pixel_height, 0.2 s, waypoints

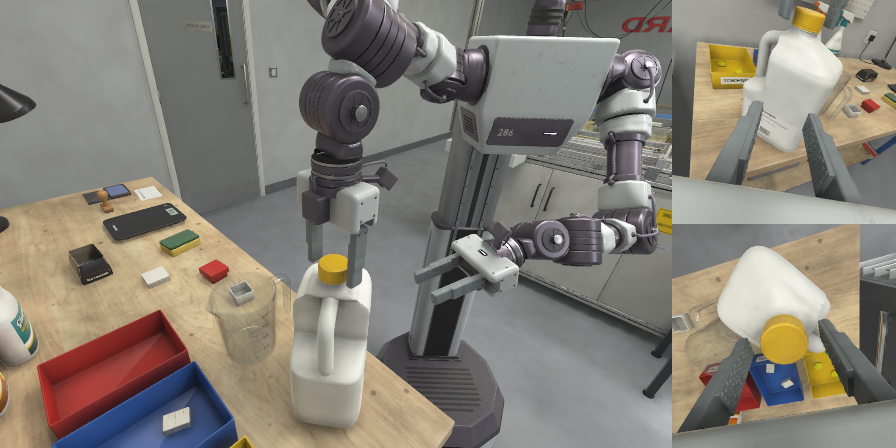R 4 289 388, 0 100 0, 69 0 -72, 72. L 157 355 424, -92 25 -30, -31 0 95, 44. Camera 552, 1 49 87, 100 -3 0

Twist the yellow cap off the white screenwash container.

R333266262500500500463 L423287197
